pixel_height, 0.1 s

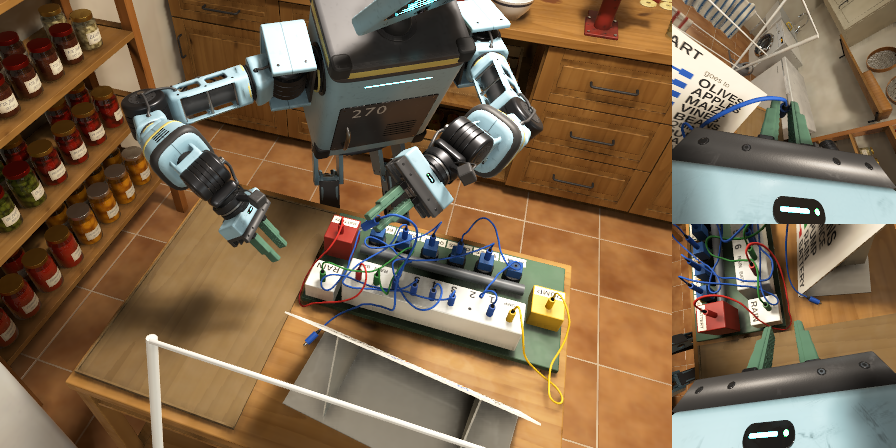R -114 844 713, 59 79 -18, -29 0 -96, 29. L 71 633 599, -74 24 -63, -60 -66 45, 13. Base. Camera 1023, 1 73 68, 100 -1 0

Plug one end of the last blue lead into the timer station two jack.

R275248179500500500500 L375218390500500500487 B492491466
